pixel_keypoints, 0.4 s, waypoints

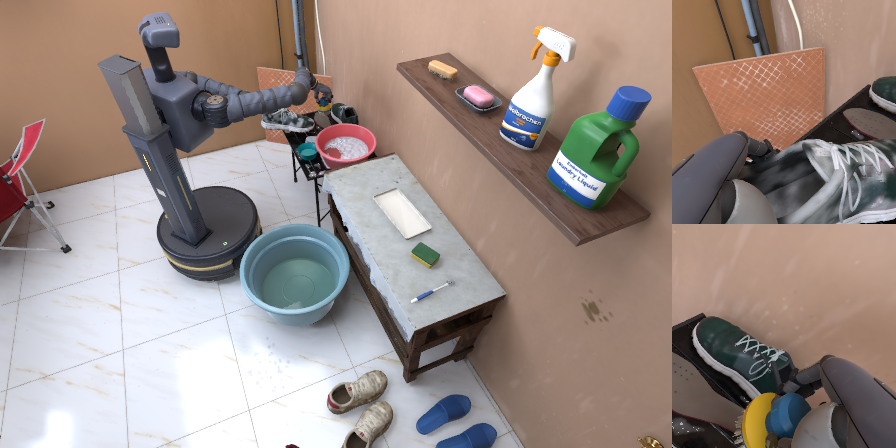R -67 -640 2100, 5 67 74, 87 -39 30, 22, tips 14 29 124, 24 65 125, 6 67 124, -10 43 56, -22 42 51. L -340 -592 2160, 47 59 66, -3 76 -65, 67, tips 16 -8 125, 20 -90 127, 4 -90 126, -13 -88 122, -27 -87 110. Base. Camera 1847, -1 -65 -76

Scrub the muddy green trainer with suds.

R484287501483320502488318499t502520494i498489497m500488495r500500500l501500500 L405299491418332493420321489t502460491i501520500m500512499r500507500l500499500 B500500500
